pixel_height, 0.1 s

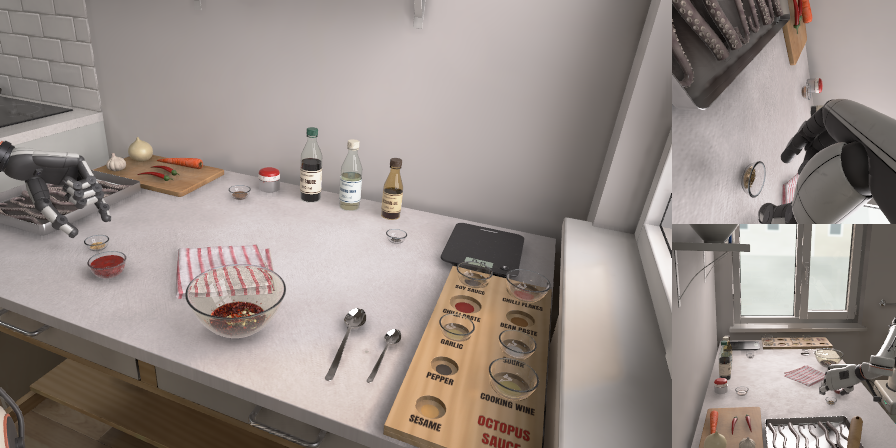R -522 503 997, 62 71 -32, 47 -1 88, 40, tips 21 24 177, 21 109 178, 9 62 106, -14 57 94, -30 56 85. Base. Camera 568, 2 44 90, 100 -5 0

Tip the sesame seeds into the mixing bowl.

R089226051500500500499t500501500i500500500m500500499l500500500
